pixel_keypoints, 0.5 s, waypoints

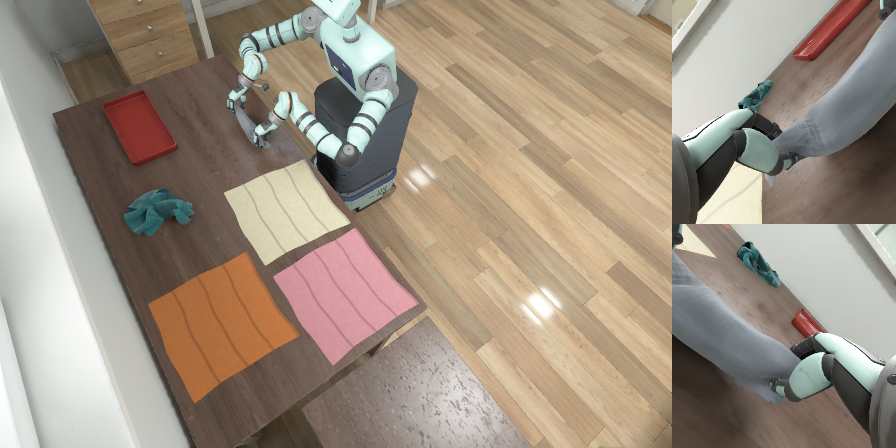R -404 -465 1520, -13 59 80, -81 40 -43, 6, tips 13 29 103, 18 49 104, 4 47 105. L -290 -319 1445, -19 51 84, 81 -40 42, 2, tips 14 -32 103, 17 -45 104, 4 -47 104. Base. Camera 1965, 5 -49 -87

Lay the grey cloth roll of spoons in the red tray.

R399291499404329497400331501t501507498i500497499m500497498 L426342498427376496424378500t500494498i500504498m500502499
